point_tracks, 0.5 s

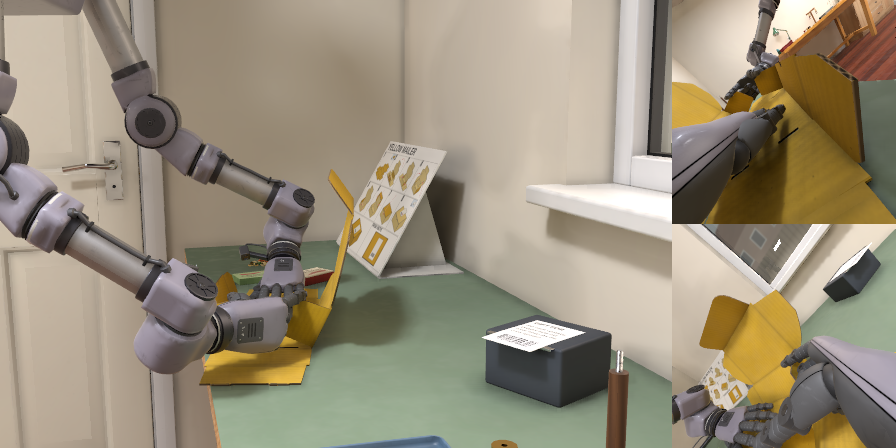R -104 116 1188, 2 -9 100, 100 4 -1, 63, tips 17 -6 125, 25 99 126, 5 44 74, -11 40 66, -27 37 60. L -112 194 1419, 3 100 -8, 2 7 100, 30, tips 56 -104 74, 30 -143 97, 5 -155 100, -20 -145 97, -44 -122 86. Base. Camera 1180, -1 -99 -16
0: (257.4, 316.2, 1.069)
1: (239.4, 298.4, 1.189)
2: (293.9, 300.6, 1.188)
3: (0.017, -0.006, 0.125)
4: (0.025, 0.099, 0.126)
5: (0.005, 0.044, 0.074)
6: (-0.011, 0.040, 0.066)
7: (-0.027, 0.037, 0.060)
10: (271.9, 263.9, 1.428)
11: (274.6, 329.4, 1.444)
12: (271.8, 331.1, 1.395)
13: (0.056, -0.104, 0.074)
14: (0.030, -0.143, 0.097)
15: (0.005, -0.155, 0.100)
16: (-0.020, -0.145, 0.097)
17: (-0.044, -0.122, 0.086)
base: (0.000, 0.000, 0.000)

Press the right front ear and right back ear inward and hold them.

0: (256.1, 318.2, 1.071)
1: (247.3, 300.6, 1.191)
2: (283.4, 302.1, 1.190)
3: (0.015, 0.013, 0.128)
4: (0.024, 0.082, 0.129)
5: (0.005, 0.044, 0.069)
6: (-0.011, 0.040, 0.061)
7: (-0.027, 0.038, 0.055)
10: (270.8, 270.3, 1.428)
11: (272.6, 334.4, 1.448)
12: (271.0, 337.5, 1.414)
14: (0.028, -0.132, 0.107)
15: (0.005, -0.125, 0.124)
16: (-0.019, -0.140, 0.102)
